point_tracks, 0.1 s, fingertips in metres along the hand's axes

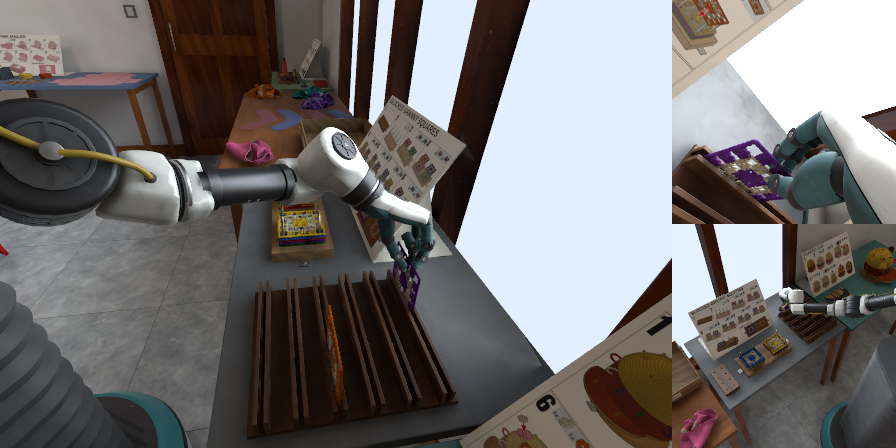R 124 63 536, 18 94 28, 97 -21 11, 3, tips 15 36 125, 24 55 126, 7 55 125, -10 40 66, -22 39 60. Base. Camera 445, 3 -83 -56
0: (398.8, 191.8, 0.502)
1: (400.7, 261.1, 0.535)
2: (413.5, 258.0, 0.537)
3 thumb: (0.015, 0.036, 0.125)
4 index: (0.024, 0.055, 0.126)
5 middle: (0.007, 0.055, 0.125)
6 ring: (-0.010, 0.040, 0.066)
7 little: (-0.022, 0.039, 0.060)
base: (0.000, 0.000, 0.000)

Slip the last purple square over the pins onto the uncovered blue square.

0: (398.8, 192.1, 0.502)
1: (401.6, 261.2, 0.535)
2: (412.6, 258.5, 0.537)
3 thumb: (0.017, 0.053, 0.119)
4 index: (0.022, 0.050, 0.123)
5 middle: (0.006, 0.047, 0.122)
6 ring: (-0.010, 0.040, 0.063)
7 little: (-0.022, 0.039, 0.058)
